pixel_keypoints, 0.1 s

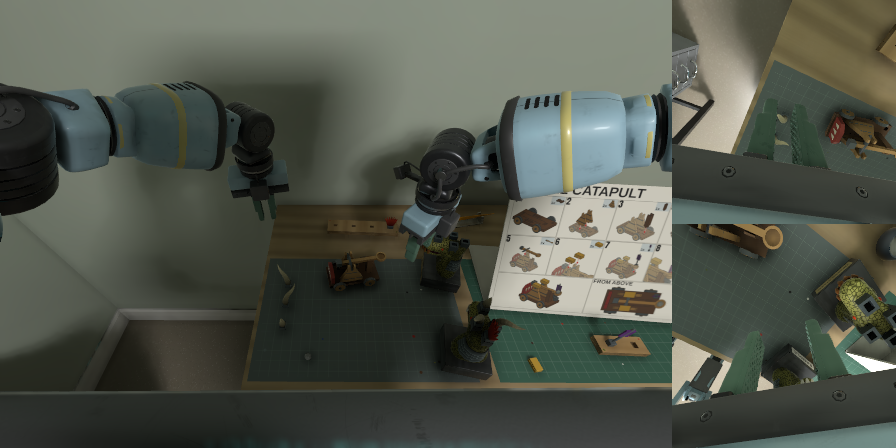R 163 46 590, -1 68 74, 70 -52 49, 42. L -153 -24 665, 0 69 73, 98 -14 14, 15. Base. Camera 643, 0 -68 -73

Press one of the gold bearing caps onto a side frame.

R629476459596552473621536455 L421417500439481500423484500
